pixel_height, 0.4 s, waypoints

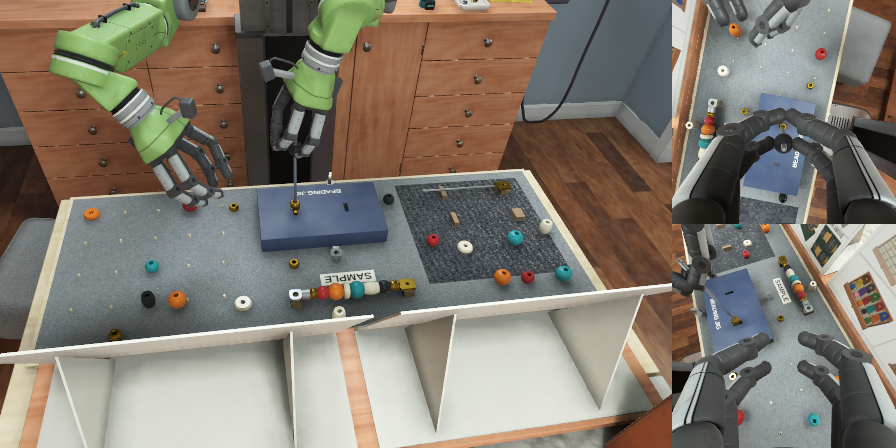R -164 573 641, 64 76 -12, -19 0 -98, 30, tips 18 -23 147, 18 23 147, -18 23 147, -18 -23 147. L -52 550 731, -33 94 -12, -33 0 94, 0, tips 18 8 146, 18 -5 146, -18 -17 147, -18 17 146. Base. Camera 757, 4 71 70, 100 -6 0

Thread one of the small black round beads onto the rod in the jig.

R212184184500500500499t500499500i500500500m500500500r500500500 L289147197489500533500t500498499i500504498m500505499r500496499 B500500500
